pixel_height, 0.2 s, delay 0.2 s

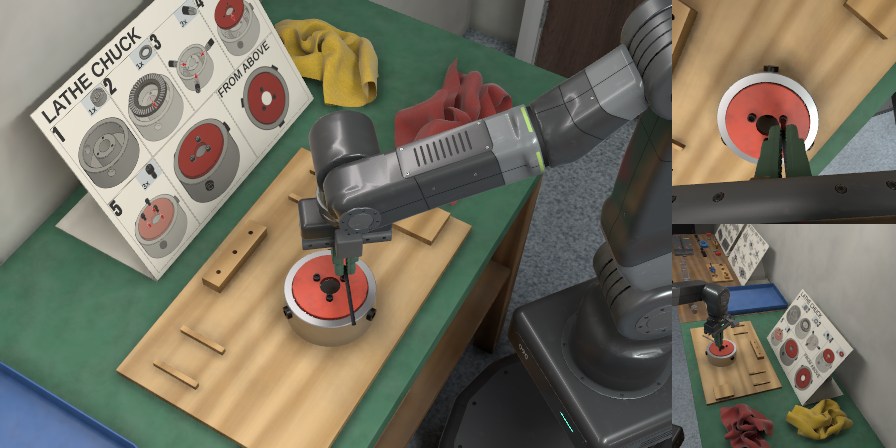R 4 1037 709, 0 100 0, 99 0 13, 4. Camera 1147, -1 80 60, 100 1 0

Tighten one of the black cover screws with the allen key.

R342264108499575499496
